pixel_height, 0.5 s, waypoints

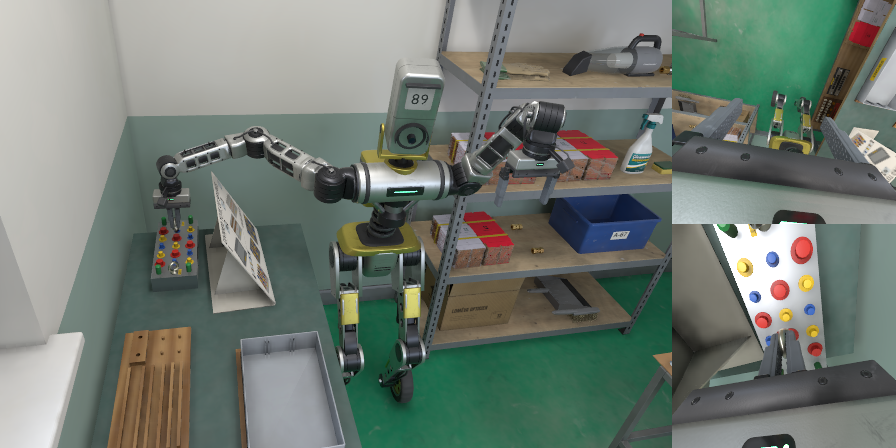R -468 964 1391, 0 100 0, -98 0 -20, 8. L 486 592 1035, 0 100 0, -98 0 -21, 110. Base. Camera 1109, 4 56 83, 100 -7 0

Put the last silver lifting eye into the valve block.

R174223145500501500492 L521199518 B387500499
